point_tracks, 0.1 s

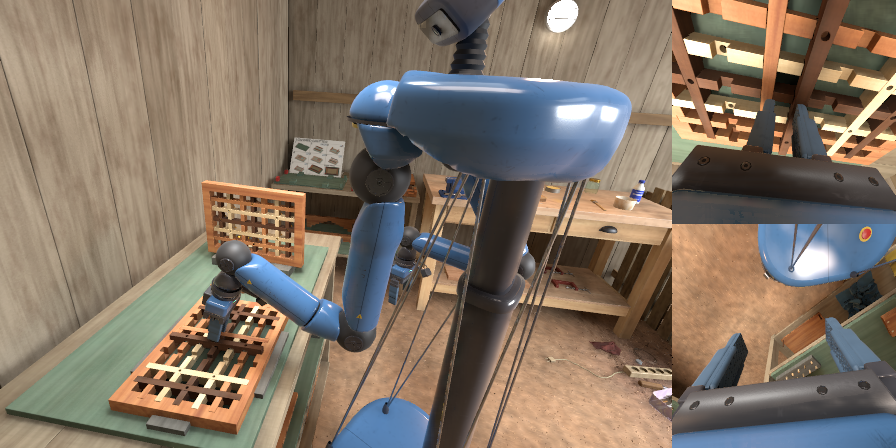R 229 251 1183, -6 92 38, -62 27 -74, 94. L -294 265 819, -31 86 41, -15 38 -91, 24. Base. Camera 1472, 6 -92 -38
0: (403.6, 263.8, 1.137)
1: (406.2, 286.5, 1.225)
2: (391.0, 300.0, 1.141)
10: (224.6, 292.4, 0.770)
11: (211.9, 336.0, 0.799)
12: (220.4, 324.0, 0.839)
base: (0.000, 0.000, 0.000)

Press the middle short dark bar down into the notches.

0: (403.5, 263.8, 1.136)
1: (406.2, 286.6, 1.225)
2: (390.9, 300.1, 1.141)
10: (225.2, 297.4, 0.775)
11: (212.7, 340.5, 0.804)
12: (221.1, 328.3, 0.844)
